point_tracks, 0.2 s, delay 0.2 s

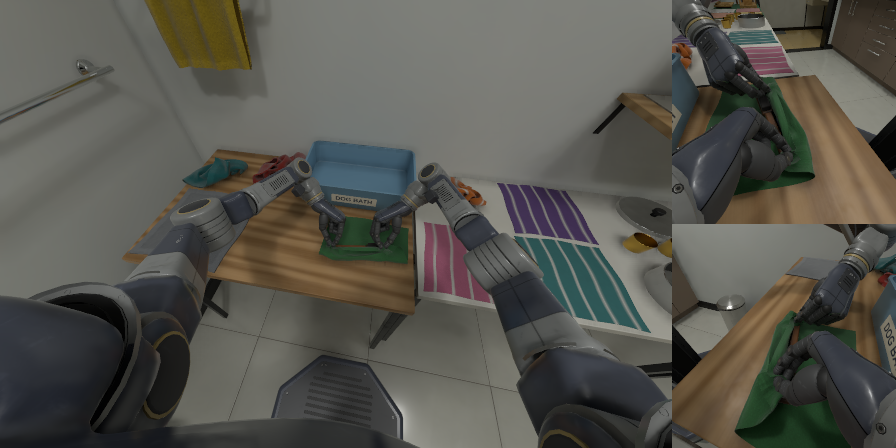R 146 62 684, -8 96 29, -99 -10 8, 0, tips 16 41 123, 23 56 125, 6 54 123, -11 43 56, -22 42 51. L -15 59 699, -6 96 28, -100 -8 6, 0, tips 15 -43 122, 17 -53 124, 7 -45 63, -10 -43 56, -22 -42 51. Base. Head 10 52. Camera 618, 0 -62 -79
0: (388.5, 204.8, 0.650)
1: (386.2, 243.6, 0.683)
2: (379.6, 242.9, 0.685)
3: (0.016, 0.041, 0.123)
4: (0.023, 0.056, 0.125)
5: (0.006, 0.054, 0.123)
6: (-0.011, 0.043, 0.056)
7: (-0.022, 0.042, 0.051)
10: (332.4, 204.0, 0.665)
11: (327.1, 241.5, 0.700)
12: (333.5, 242.0, 0.699)
13: (0.015, -0.043, 0.122)
14: (0.017, -0.053, 0.124)
15: (0.007, -0.045, 0.063)
16: (-0.010, -0.043, 0.056)
17: (-0.022, -0.042, 0.051)
base: (0.000, 0.000, 0.000)
head: (0.176, 0.906)

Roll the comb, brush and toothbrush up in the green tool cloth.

0: (388.9, 204.2, 0.650)
1: (388.4, 243.3, 0.683)
2: (378.2, 242.2, 0.685)
3: (0.015, 0.033, 0.124)
4: (0.023, 0.061, 0.125)
5: (0.006, 0.061, 0.125)
6: (-0.010, 0.041, 0.064)
7: (-0.021, 0.040, 0.055)
10: (332.4, 203.0, 0.665)
11: (327.2, 240.6, 0.700)
12: (333.5, 241.1, 0.698)
13: (0.015, -0.036, 0.124)
14: (0.016, -0.058, 0.124)
15: (0.007, -0.044, 0.070)
16: (-0.010, -0.041, 0.064)
17: (-0.021, -0.040, 0.055)
head: (0.178, 0.904)
